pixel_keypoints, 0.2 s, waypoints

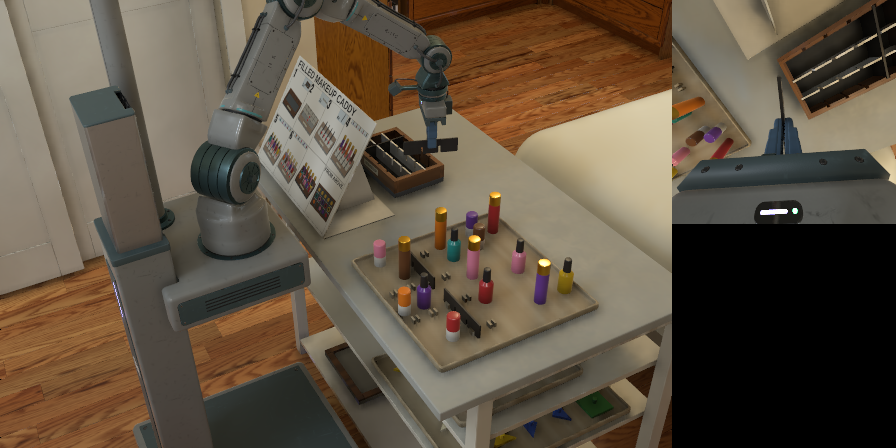R 228 -196 1964, 5 81 58, -7 -58 81, 3. Camera 1161, -5 -81 -59

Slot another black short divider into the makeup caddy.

R584307524584375525582370522
